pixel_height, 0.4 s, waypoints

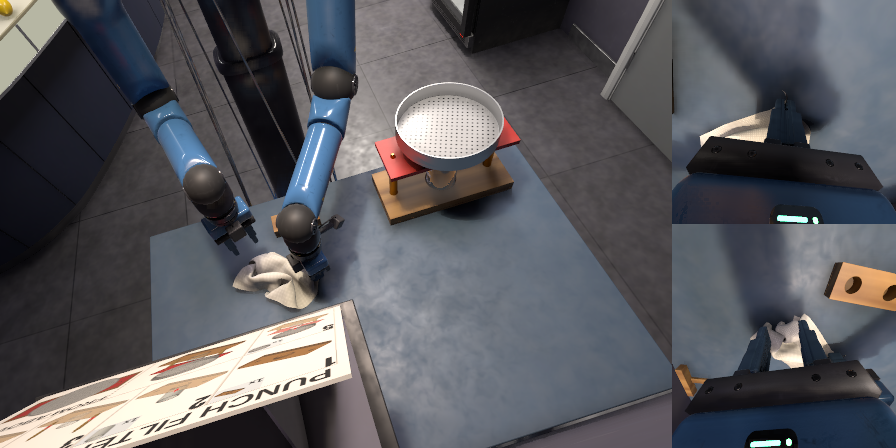R -323 794 463, 0 100 0, 82 0 58, 40. L -164 872 411, 0 100 -1, 51 0 -86, 2. Base. Camera 886, -11 84 53, 99 13 0

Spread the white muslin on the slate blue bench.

R242242091 L321271020500500500503 B500500500
